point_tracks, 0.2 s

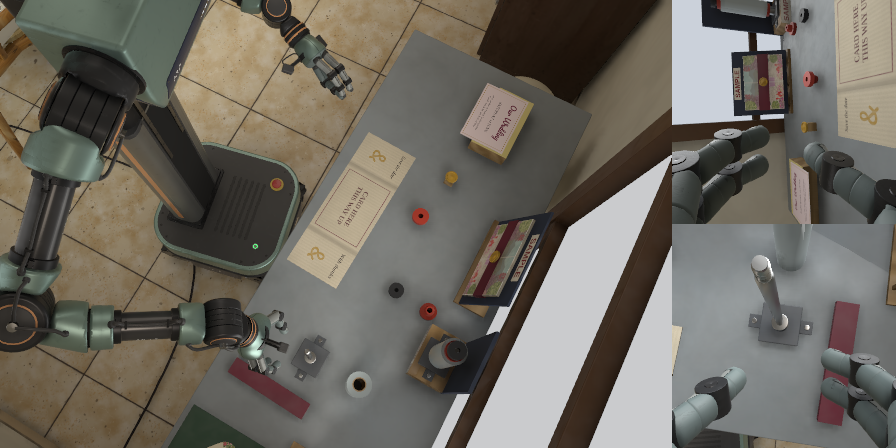R -124 257 1219, 32 36 88, -32 91 -26, 53, tips 0 -36 145, 12 34 146, -12 34 146. L 14 -313 1362, 64 75 14, -25 3 97, 24, tips 0 23 145, 12 -18 146, -12 -18 146. Base. Camera 2189, 1 -28 -96
0: (250.5, 334.0, 1.114)
1: (281.9, 328.4, 1.229)
2: (269.8, 362.2, 1.210)
3: (0.000, -0.036, 0.145)
4: (0.012, 0.034, 0.146)
5: (-0.012, 0.034, 0.146)
10: (307.9, 49.0, 1.345)
11: (338.7, 92.1, 1.383)
12: (343.5, 87.3, 1.340)
13: (0.000, 0.023, 0.145)
14: (0.012, -0.018, 0.146)
15: (-0.012, -0.018, 0.146)
base: (0.000, 0.000, 0.000)

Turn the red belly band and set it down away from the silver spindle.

0: (250.5, 333.9, 1.114)
1: (282.3, 327.3, 1.230)
2: (269.6, 363.1, 1.209)
3: (0.000, -0.038, 0.146)
4: (0.012, 0.036, 0.146)
5: (-0.012, 0.036, 0.146)
10: (308.0, 49.1, 1.345)
11: (338.8, 92.0, 1.382)
12: (343.4, 87.6, 1.342)
13: (0.000, 0.020, 0.145)
14: (0.012, -0.017, 0.146)
15: (-0.012, -0.017, 0.146)
